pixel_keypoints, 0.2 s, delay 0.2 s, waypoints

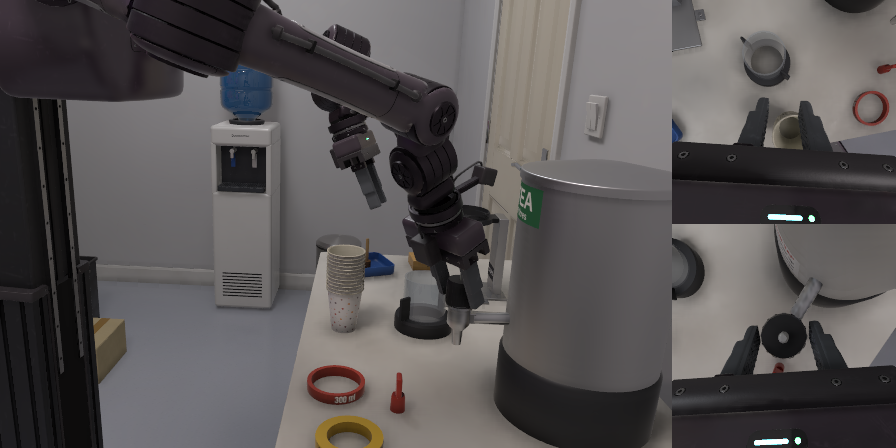R 175 95 808, 32 83 46, 55 24 -80, 50. L 73 -44 1027, 37 92 12, -31 24 -92, 30. Base. Camera 475, 3 -96 -26

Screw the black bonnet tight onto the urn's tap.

R630499473613595470634599532 L515368500536466500543458500 B500500500
